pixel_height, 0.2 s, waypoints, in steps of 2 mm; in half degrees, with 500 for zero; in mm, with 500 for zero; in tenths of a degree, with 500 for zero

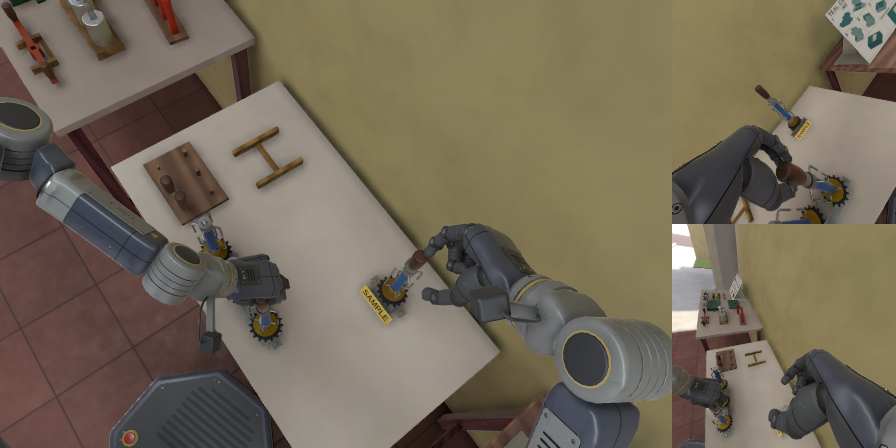R 176 555 174, -43 90 5, 12 0 99, 24, tips 15 20 124, 15 74 125, 7 43 74, -10 40 66, -22 39 60. L -46 883 214, 0 100 0, -96 0 -27, 22, tips 15 -27 124, 23 -64 124, 6 -65 125, -10 -43 56, -22 -42 51. Base. Camera 1946, 9 92 38, 99 -10 0

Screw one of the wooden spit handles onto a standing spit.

R431270696500500500501t500500500i500499500m500500500r500500500l500500499 L260297532499543500485t500483496i499508498m500507497r500500500l500500500 B500500500
